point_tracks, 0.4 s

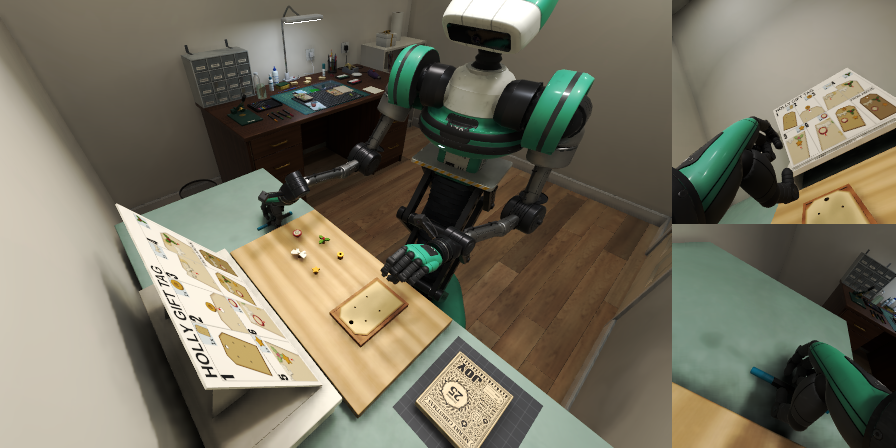R -223 -4 1036, -16 82 55, -65 -51 56, 10, tips 17 29 106, 18 65 108, 6 43 74, -10 40 66, -21 39 60. L 107 124 670, -74 67 4, 39 37 84, 19, tips 17 -23 106, 17 -70 108, 6 -44 74, -10 -40 66, -21 -39 60. Base. Camera 1543, 0 -74 -67
0: (271.8, 191.3, 0.970)
1: (272.5, 224.1, 1.028)
2: (267.8, 219.7, 1.045)
3: (0.017, 0.029, 0.106)
4: (0.018, 0.065, 0.108)
5: (0.006, 0.043, 0.074)
6: (-0.010, 0.040, 0.066)
7: (-0.021, 0.039, 0.060)
10: (423.6, 242.7, 0.665)
11: (385.4, 280.8, 0.686)
12: (380.9, 277.0, 0.653)
13: (0.017, -0.023, 0.106)
14: (0.017, -0.070, 0.108)
15: (0.006, -0.044, 0.074)
16: (-0.010, -0.040, 0.066)
17: (-0.021, -0.039, 0.060)
base: (0.000, 0.000, 0.000)

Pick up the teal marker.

0: (272.3, 193.8, 0.977)
1: (272.9, 226.3, 1.034)
2: (268.3, 221.8, 1.051)
3: (0.017, 0.029, 0.107)
4: (0.017, 0.065, 0.108)
5: (0.007, 0.043, 0.074)
6: (-0.010, 0.040, 0.067)
14: (0.016, -0.071, 0.107)
16: (-0.010, -0.041, 0.066)
